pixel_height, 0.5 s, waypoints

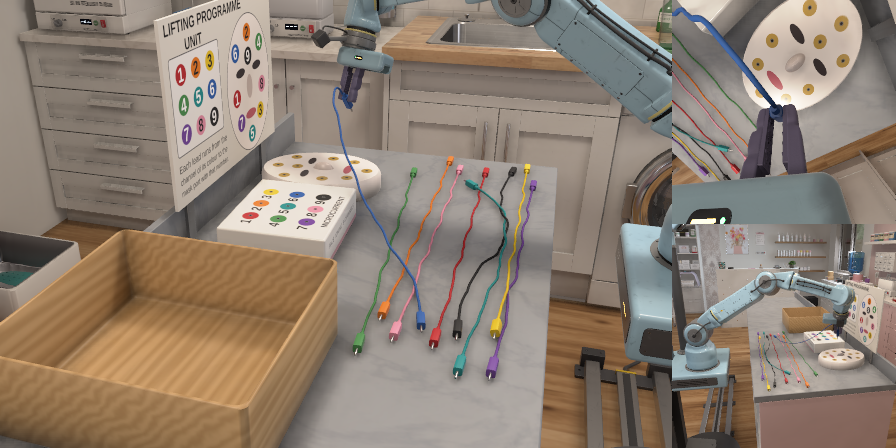R 18 372 1329, -24 92 -30, -78 0 63, 11. Base. Camera 554, 0 44 90, 100 0 0

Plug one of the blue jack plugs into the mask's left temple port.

R304114148461513536489
